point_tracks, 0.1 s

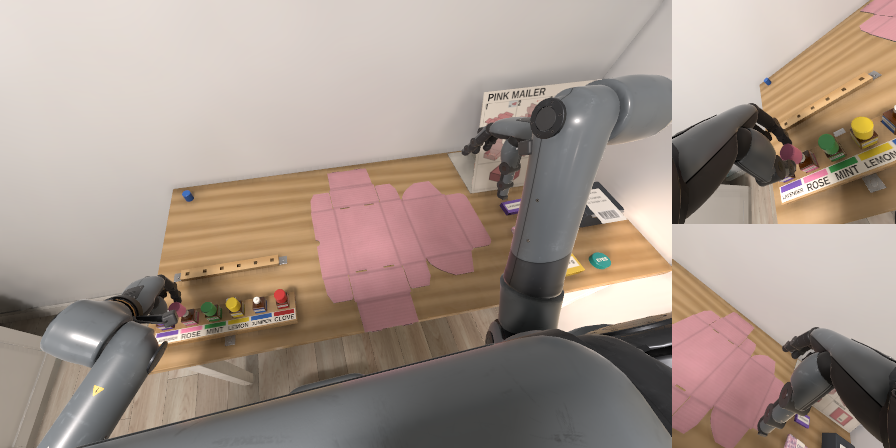R 291 -105 540, 0 56 83, -21 -81 54, 96, tips 17 -13 122, 29 106 123, 6 107 125, -18 107 121. L -349 179 598, 2 60 80, 31 75 -58, 9, tips 16 -29 123, 25 -64 125, 6 -45 63, -13 -42 57. Base. Camera 712, 0 -56 -83
0: (520.2, 113.4, 0.440)
1: (502.1, 190.8, 0.509)
2: (471.6, 148.1, 0.572)
3: (0.017, -0.013, 0.122)
4: (0.029, 0.106, 0.123)
5: (0.006, 0.107, 0.125)
6: (-0.018, 0.107, 0.121)
10: (138.5, 282.9, 0.502)
11: (171.1, 313.6, 0.589)
12: (171.4, 300.8, 0.606)
13: (0.016, -0.029, 0.123)
14: (0.025, -0.064, 0.125)
15: (0.006, -0.045, 0.063)
16: (-0.013, -0.042, 0.057)
base: (0.000, 0.000, 0.000)

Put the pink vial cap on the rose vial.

0: (519.5, 113.3, 0.442)
1: (501.6, 190.6, 0.510)
2: (471.2, 148.1, 0.573)
10: (138.5, 282.9, 0.503)
11: (170.9, 311.8, 0.593)
12: (171.1, 303.2, 0.604)
13: (0.019, -0.046, 0.118)
14: (0.024, -0.047, 0.119)
